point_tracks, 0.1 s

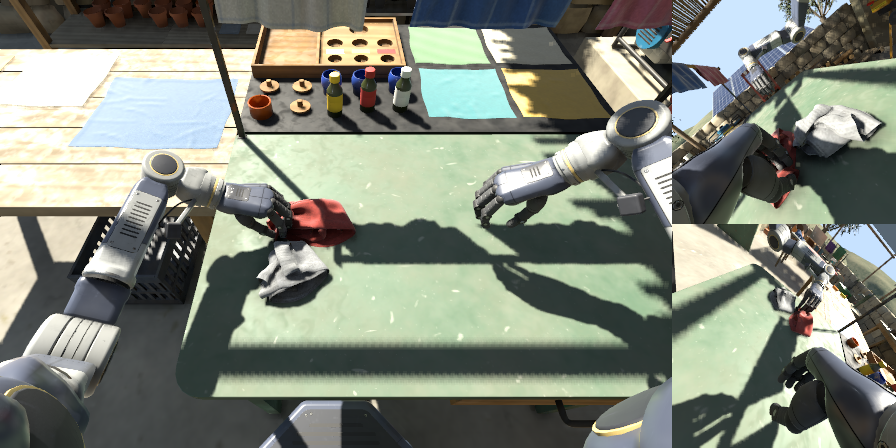R 306 -5 623, 0 57 82, -100 -7 5, 30, tips 15 24 124, 21 69 126, 4 70 125, -13 70 121, -27 71 110. L -122 16 692, 38 55 75, -92 20 33, 11, tips 15 -32 124, 21 -57 126, 4 -59 126, -12 -60 122, -28 -60 110. Base. Head 0 55. Camera 1401, 0 -57 -82
0: (529.1, 176.7, 0.524)
1: (512.1, 221.5, 0.622)
2: (484.7, 219.6, 0.624)
3: (0.015, 0.024, 0.124)
4: (0.021, 0.069, 0.126)
5: (0.004, 0.070, 0.125)
6: (-0.013, 0.070, 0.121)
7: (-0.027, 0.071, 0.110)
10: (242.5, 195.8, 0.603)
11: (270.1, 232.1, 0.697)
12: (283.1, 229.2, 0.687)
13: (0.015, -0.032, 0.124)
14: (0.021, -0.057, 0.126)
15: (0.004, -0.059, 0.126)
16: (-0.012, -0.060, 0.122)
17: (-0.028, -0.060, 0.110)
base: (0.000, 0.000, 0.000)
head: (0.000, 0.958)

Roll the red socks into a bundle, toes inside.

0: (529.0, 176.7, 0.524)
1: (512.1, 221.5, 0.622)
2: (484.6, 219.6, 0.624)
6: (-0.012, 0.069, 0.121)
10: (242.2, 195.4, 0.602)
11: (271.9, 231.4, 0.695)
12: (280.8, 229.4, 0.688)
13: (0.015, -0.037, 0.124)
14: (0.021, -0.050, 0.126)
15: (0.004, -0.054, 0.126)
16: (-0.012, -0.055, 0.122)
17: (-0.028, -0.054, 0.109)
